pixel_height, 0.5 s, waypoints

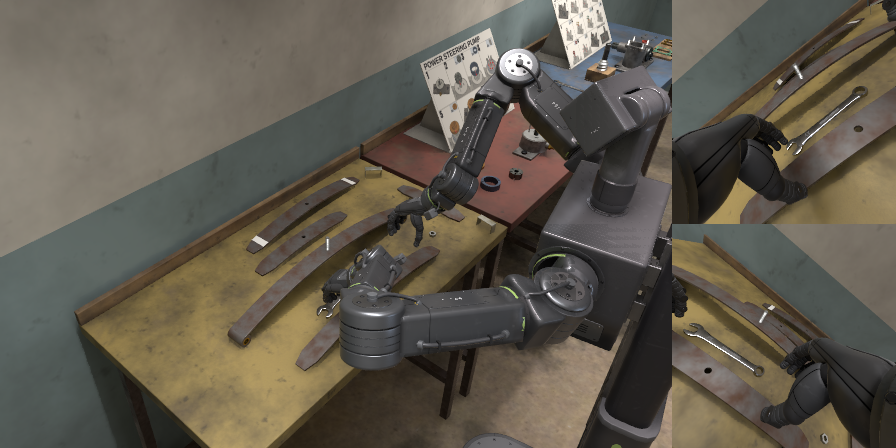R 164 895 1111, -7 99 -8, -76 0 65, 54, tips 13 6 105, 18 72 106, 3 73 105, -10 73 102, -23 75 92. L 33 953 959, 7 99 9, 76 0 -65, 54, tips 13 -6 105, 18 -72 106, 3 -73 105, -10 -73 102, -23 -75 92. Base. Camera 1038, 0 61 79, 100 -1 0

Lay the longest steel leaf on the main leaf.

R400258072500500500500t500500500i500500500m500500500r500499500l500500500 L347303072t500499500i500499500m500500500r500500500l500500500 B500500500
